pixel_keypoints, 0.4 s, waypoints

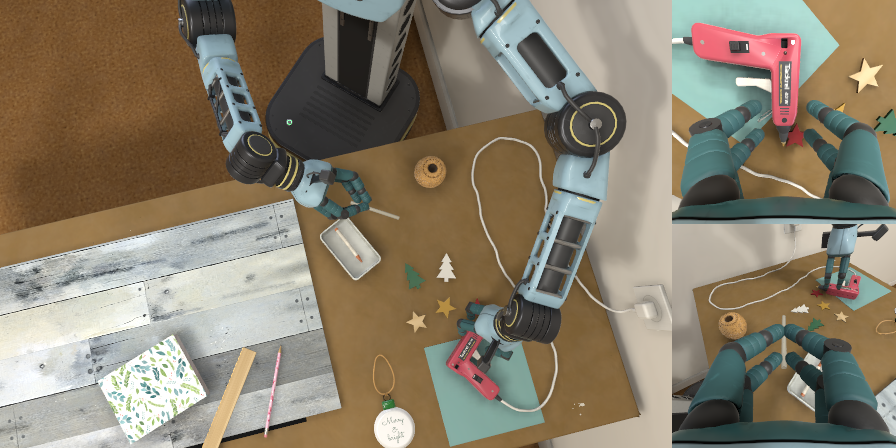R 42 -40 945, 83 32 45, -27 95 -16, 0, tips 19 -6 130, 19 7 130, -19 9 132, -19 -10 132. L 289 217 1010, -9 30 95, -83 -56 10, 45, tips 19 31 131, 19 -31 131, -19 -31 131, -19 31 131. Camera 1085, 0 -17 -99

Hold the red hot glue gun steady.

Rt500501500i500497499m500493498r500507498 L662650528625645525654676525t500500500i500500500m500500500r500500500
